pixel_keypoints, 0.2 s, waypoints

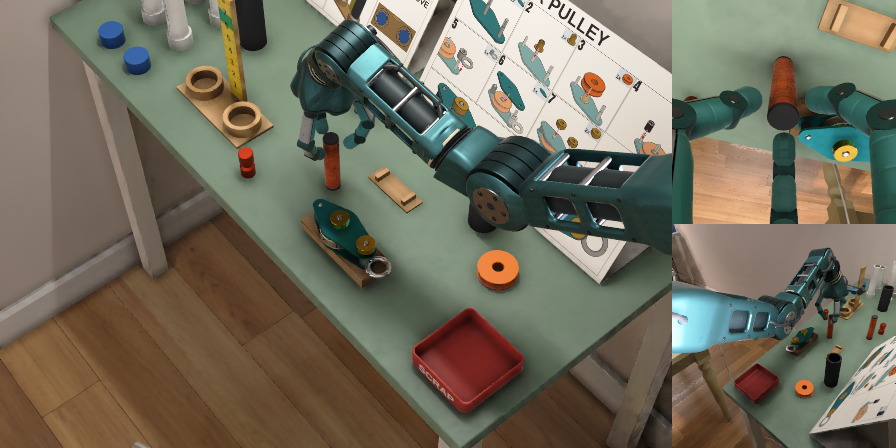R -8 -122 1608, 3 60 80, 42 71 -56, 37, tips 0 -27 152, 23 13 152, -23 13 152. Base. Camera 1316, -3 -60 -80

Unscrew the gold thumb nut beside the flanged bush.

R490282499484349500503392498t500499501i501501500m499500500 B500500500
